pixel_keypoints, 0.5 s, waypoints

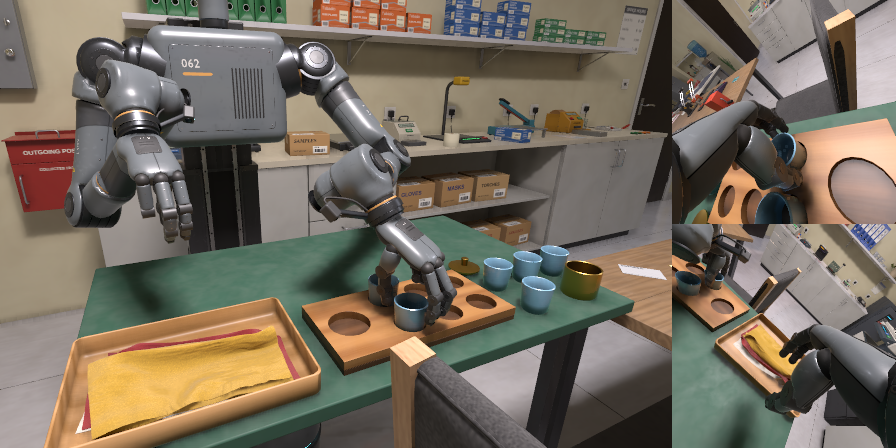R -251 -1 600, -1 94 34, 56 28 -78, 61, tips 17 8 124, 27 85 125, 6 86 125, -13 40 67. L 114 126 615, 0 94 34, -81 -20 55, 62, tips 17 -8 124, 27 -86 125, 6 -86 125, -13 -40 66. Base. Camera 381, 1 -94 -34

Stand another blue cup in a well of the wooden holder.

R324379500330486503342510497t500500500i500500500m500500500r500500500 L586475485556575489607598484t500502500i500498500m500498500r500500500
